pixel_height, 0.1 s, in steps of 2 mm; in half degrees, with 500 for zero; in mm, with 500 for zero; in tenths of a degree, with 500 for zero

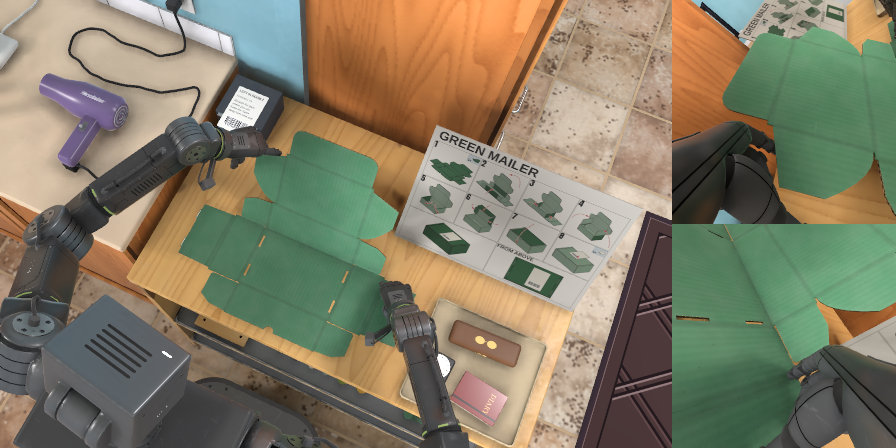R 133 1440 358, 0 100 1, -18 -1 98, 61, tips 13 -11 103, 13 88 104, 5 36 62, -8 34 55, -18 33 50. L -146 1300 635, 8 98 17, -96 12 -26, 61, tips 12 10 103, 13 -89 103, 5 -37 62, -8 -34 56, -18 -33 50. Base. Camera 2230, 2 94 35, 100 -2 0

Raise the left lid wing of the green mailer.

R385305391500500500499t500503501i501505498m500500500r500500500l501500500 L241172476502524503501t500500500i500500500m500500499r500500500l500500500 B500500500
